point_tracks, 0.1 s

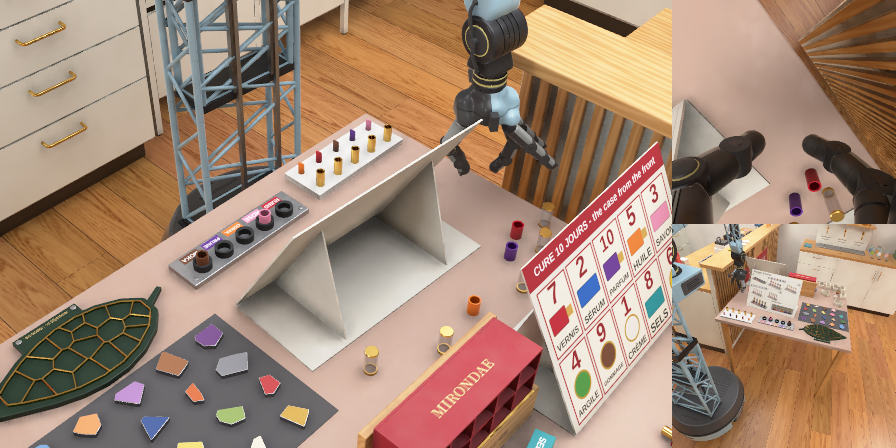R 269 -113 1669, 2 74 68, 100 -8 5, 36, tips 0 -31 176, 30 121 160, 0 29 178, -30 125 157. Base. Camera 1982, 2 -74 -68
0: (485.0, 109.5, 1.588)
1: (464.4, 163.4, 1.667)
2: (494.0, 161.2, 1.670)
3: (0.000, -0.031, 0.176)
4: (0.030, 0.121, 0.160)
5: (0.000, 0.029, 0.178)
6: (-0.030, 0.125, 0.157)
base: (0.000, 0.000, 0.000)

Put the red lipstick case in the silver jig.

0: (512.3, 130.6, 1.562)
1: (490.3, 184.0, 1.642)
2: (520.8, 182.5, 1.643)
4: (0.030, 0.126, 0.156)
6: (-0.030, 0.124, 0.158)
